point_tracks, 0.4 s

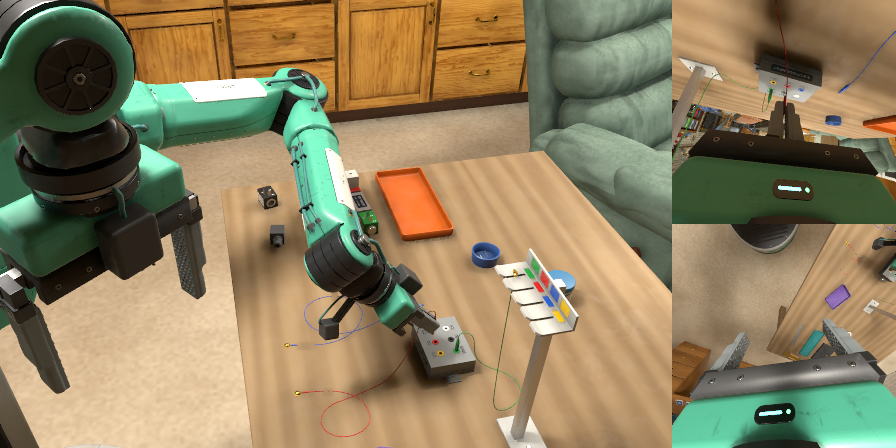R -153 73 476, 0 79 61, 65 -46 60, 110. L 141 149 988, 66 49 57, -28 -54 80, 4. Camera 797, -1 -79 -61
0: (88.3, 186.4, 0.403)
1: (45.1, 375.6, 0.437)
2: (195.5, 276.4, 0.515)
10: (378.3, 286.5, 0.920)
11: (424.2, 315.8, 0.998)
12: (430.5, 326.2, 0.979)

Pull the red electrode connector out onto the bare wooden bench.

0: (87.8, 186.2, 0.403)
1: (44.9, 375.5, 0.437)
2: (195.4, 276.2, 0.515)
10: (379.8, 277.4, 0.916)
11: (415.3, 319.1, 0.994)
12: (422.7, 325.5, 0.978)
